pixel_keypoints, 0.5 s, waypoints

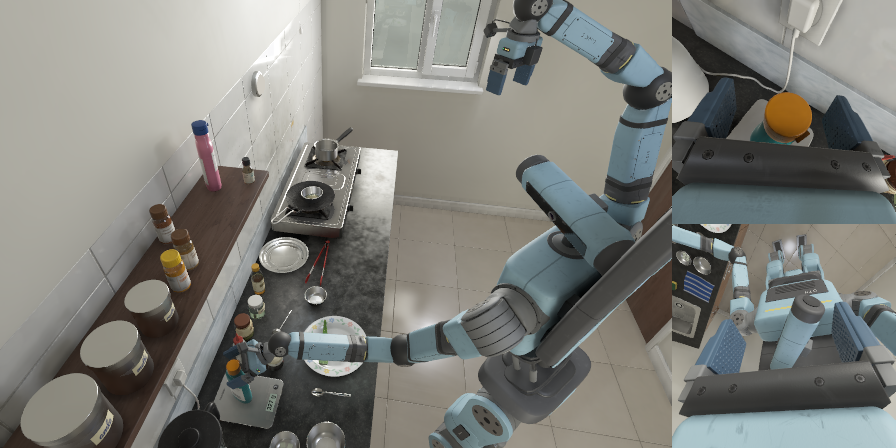R 417 -341 963, -1 75 66, 81 -38 44, 94. L -328 454 1245, -89 45 3, -30 -64 71, 94. Camera 2288, 1 -75 -67

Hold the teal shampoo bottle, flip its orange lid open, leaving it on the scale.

R686209500 L431724488408697525392744525
